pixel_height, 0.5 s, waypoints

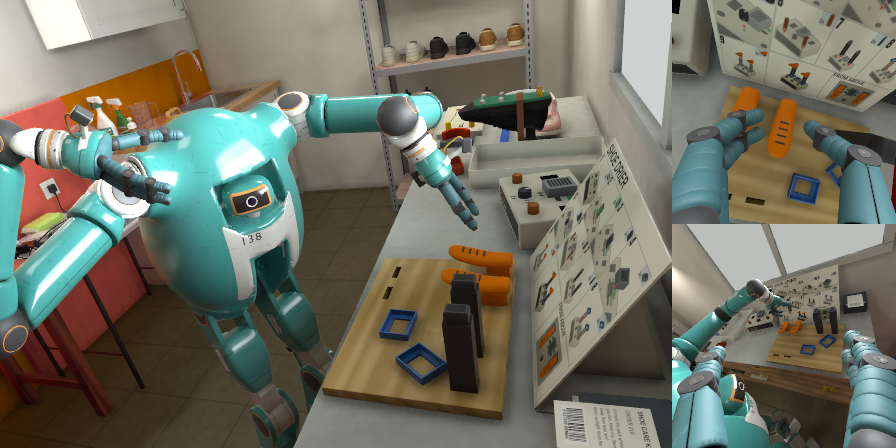R -312 198 732, 91 37 16, 3 34 -94, 126, tips 0 -75 146, 12 74 147, -12 74 147. L 166 443 831, 44 88 -19, -14 -14 -98, 43, tips 0 31 146, 12 -30 147, -12 -30 147. Base. Camera 644, -9 44 89, 98 20 0

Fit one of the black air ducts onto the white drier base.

R167162445500500500500 L441263201513524482501t500500500i500500500m500500501 B500500500
